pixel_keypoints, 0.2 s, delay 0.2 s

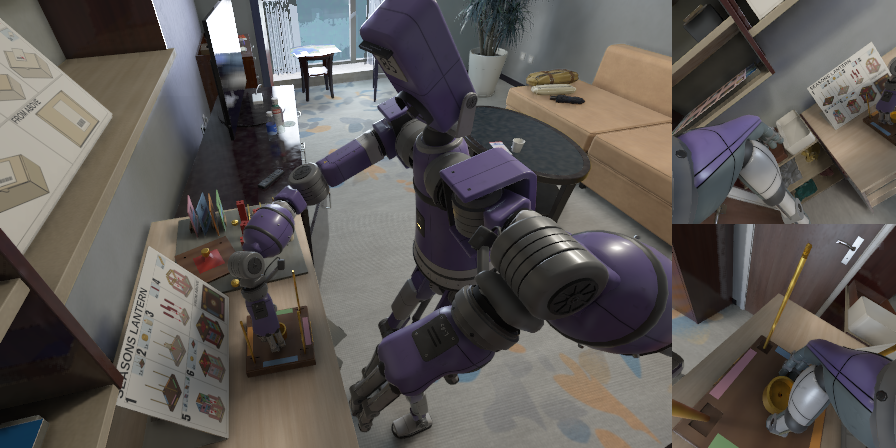R -160 293 979, 10 60 79, 26 75 -61, 57, tips 14 11 124, 24 82 125, 6 83 125, -10 40 66. L 85 197 433, 4 77 63, 97 -17 15, 96, tips 15 12 123, 21 -106 124, 4 -106 125, -13 -107 122. Base. Camera 893, -4 -77 -63

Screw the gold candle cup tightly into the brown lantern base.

R429631501439641498443676503t501507500i500495500m500494500r500500499 L579654501
